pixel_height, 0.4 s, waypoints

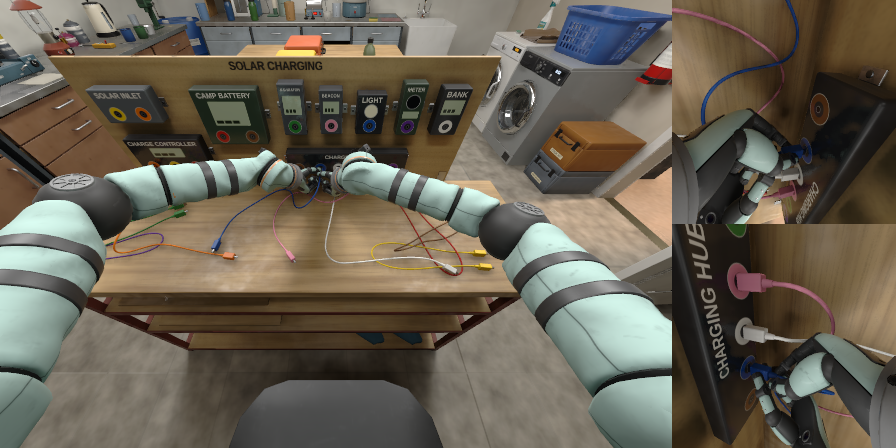R -45 415 527, -69 12 71, 17 98 0, 0, tips 13 29 104, 14 48 105, 6 36 62. L -51 415 549, 62 5 78, -1 -100 8, 0, tips 13 -31 104, 13 -49 105, 6 -38 52. Base. Head 0 42. Camera 503, 0 76 64, 100 0 0

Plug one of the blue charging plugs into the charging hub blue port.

R320176088t500506499i501492498m500500499 L318171088500500500500t505476489i505525487m500500500 B500500500
